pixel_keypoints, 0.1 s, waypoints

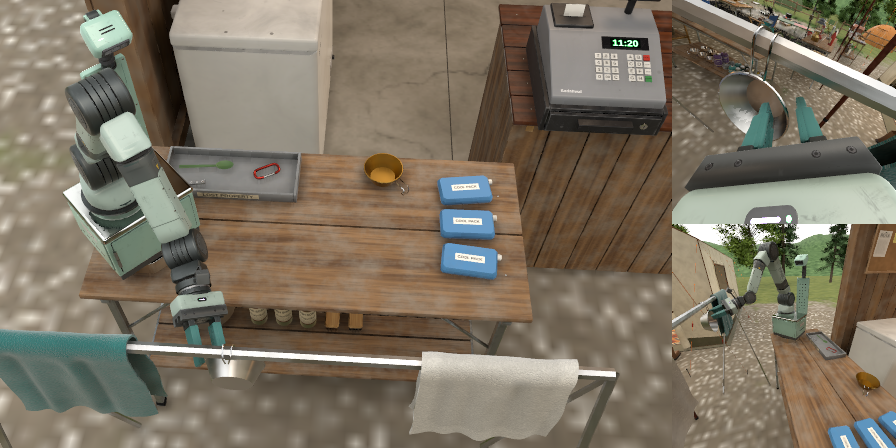R -239 253 1331, 28 90 -33, -82 5 -57, 34. Camera 1610, 0 -60 -80

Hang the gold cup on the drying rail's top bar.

R360574517386656518361662518
